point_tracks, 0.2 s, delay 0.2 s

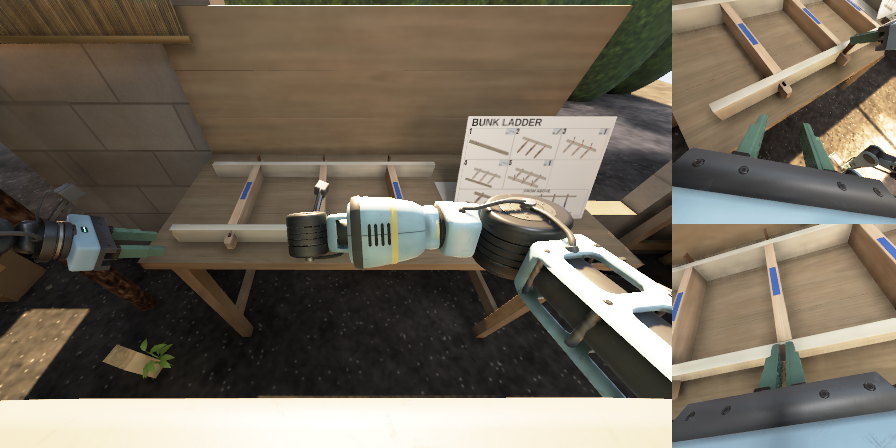R -48 -1 588, 0 -8 100, 100 0 0, 6. L -395 42 484, 51 11 86, 70 52 -48, 46. Base. Head 0 48. Camera 532, 0 -67 -74
0: (312.2, 227.5, 0.469)
1: (311.8, 222.7, 0.588)
2: (321.9, 222.7, 0.588)
10: (67.7, 239.9, 0.382)
11: (157.4, 251.2, 0.469)
12: (147.9, 234.1, 0.500)
base: (0.000, 0.000, 0.000)
head: (-0.002, 0.839)

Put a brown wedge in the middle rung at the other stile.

0: (313.2, 231.5, 0.483)
1: (313.9, 226.5, 0.603)
2: (321.4, 226.5, 0.603)
10: (68.6, 239.7, 0.383)
11: (157.8, 251.1, 0.470)
12: (148.3, 234.0, 0.502)
head: (-0.003, 0.839)
